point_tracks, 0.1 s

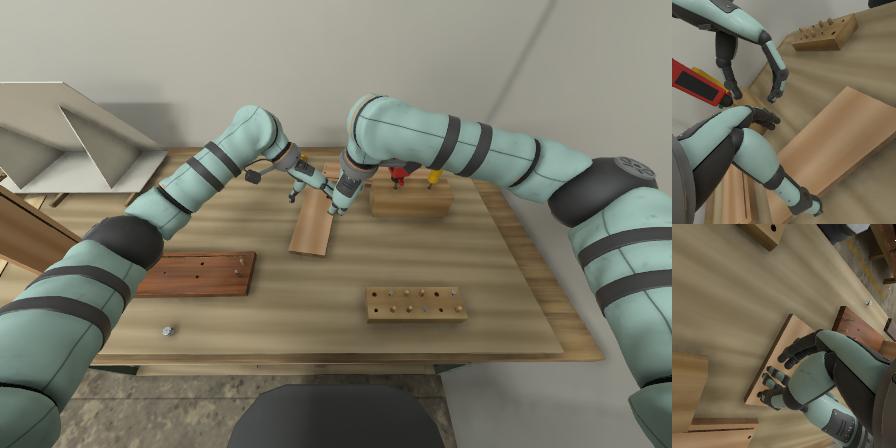R 25 -60 507, 5 -7 100, -55 83 9, 41, tips 13 12 104, 18 67 105, 4 67 105. L -50 -51 565, 2 62 78, -99 -10 11, 81, tips 13 18 99, 18 -97 99, 3 -98 101. Base. Head 0 42. Camera 480, 0 -62 -79
0: (346.5, 192.0, 0.387)
1: (354.2, 183.4, 0.504)
2: (338.5, 207.0, 0.509)
3: (0.013, 0.012, 0.104)
4: (0.018, 0.067, 0.105)
5: (0.004, 0.067, 0.105)
10: (309.0, 161.0, 0.471)
11: (294.3, 200.1, 0.570)
12: (334.9, 204.0, 0.559)
13: (0.013, 0.018, 0.099)
14: (0.018, -0.097, 0.099)
15: (0.003, -0.098, 0.101)
base: (0.000, 0.000, 0.000)
head: (-0.001, 0.732)

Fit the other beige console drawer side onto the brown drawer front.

0: (348.8, 197.5, 0.385)
1: (351.1, 183.5, 0.501)
2: (338.8, 209.1, 0.508)
3: (0.013, 0.013, 0.104)
5: (0.004, 0.066, 0.105)
10: (309.1, 161.4, 0.471)
11: (294.4, 200.4, 0.571)
12: (335.0, 204.2, 0.560)
13: (0.013, 0.019, 0.099)
